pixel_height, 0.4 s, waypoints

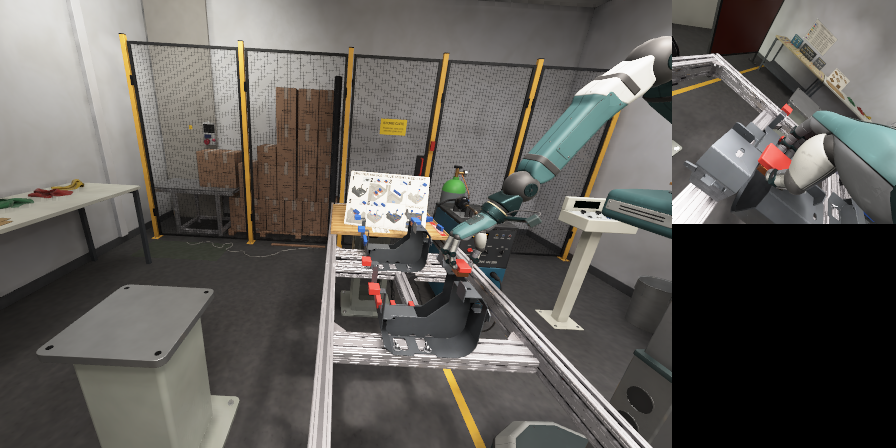R 347 327 655, 0 100 -4, -100 0 1, 25, tips 16 26 124, 20 66 126, 4 66 125. Base. Camera 517, 2 34 94, 100 -5 0

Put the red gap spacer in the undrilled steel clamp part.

R460265183501498500485t501519494i500486496m500496499 B500500500
